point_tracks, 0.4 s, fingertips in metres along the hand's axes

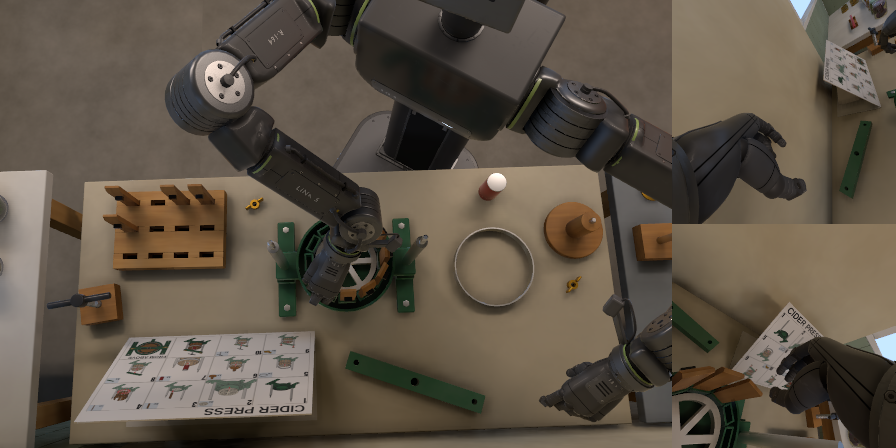R -19 107 1048, -18 16 97, -37 90 -21, 17, tips 14 28 103, 19 58 105, 3 57 103, -8 33 56, -18 33 50. L 339 248 874, -9 27 96, 76 -60 24, 32, tips 13 -9 104, 13 -70 106, 5 -36 62, -9 -34 56, -18 -32 50. Base. Camera 2048, 0 -21 -98
0: (336.7, 277.6, 0.931)
1: (328.7, 272.3, 1.051)
2: (321.0, 291.1, 1.044)
3 thumb: (0.014, 0.028, 0.103)
4 index: (0.019, 0.058, 0.105)
5 middle: (0.003, 0.057, 0.103)
6 ring: (-0.008, 0.033, 0.056)
7 little: (-0.018, 0.033, 0.050)
10: (599.3, 385.8, 0.759)
11: (569.0, 374.4, 0.880)
12: (546.3, 397.1, 0.868)
13 thumb: (0.013, -0.009, 0.104)
14 index: (0.013, -0.070, 0.106)
15 middle: (0.005, -0.036, 0.062)
16 ring: (-0.009, -0.034, 0.056)
17 little: (-0.018, -0.032, 0.050)
base: (0.000, 0.000, 0.000)

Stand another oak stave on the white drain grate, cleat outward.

0: (286.8, 259.2, 0.842)
1: (284.1, 253.2, 0.963)
2: (275.0, 280.1, 0.953)
3 thumb: (0.013, 0.020, 0.104)
4 index: (0.019, 0.060, 0.106)
5 middle: (0.005, 0.059, 0.105)
6 ring: (-0.009, 0.033, 0.055)
10: (598.9, 385.5, 0.759)
11: (568.9, 374.1, 0.880)
12: (546.0, 397.0, 0.868)
13 thumb: (0.013, -0.009, 0.105)
15 middle: (0.005, -0.037, 0.062)
16 ring: (-0.009, -0.034, 0.055)
